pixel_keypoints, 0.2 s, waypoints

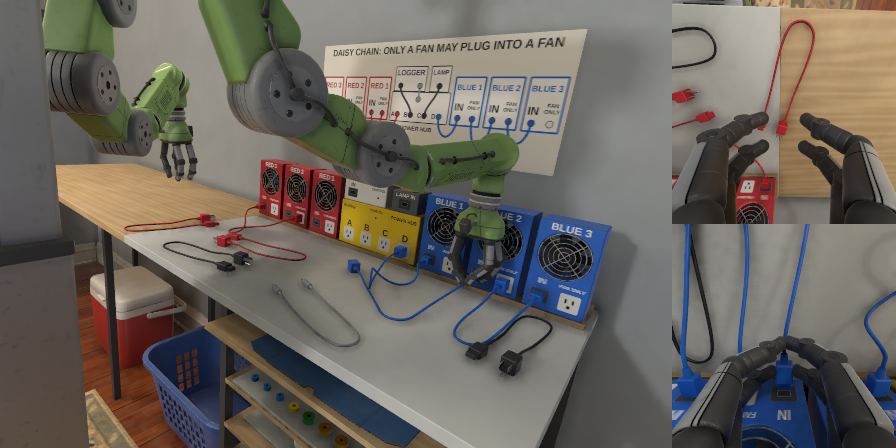R 283 113 817, -10 97 24, -77 -23 60, 0, tips 18 -3 146, 18 6 148, -18 15 146, -18 -16 145. L -454 -145 1120, -4 95 32, -75 -24 61, 34, tips 18 25 147, 18 -25 147, -18 -25 147, -18 25 147. Base. Camera 344, 9 -96 -26

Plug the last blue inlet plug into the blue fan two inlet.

R643495510639579506627573510t500529480i500458468m500461476r500539476 L340361500338422503350426498t500500501i500500500m500500500r500500500 B500500500
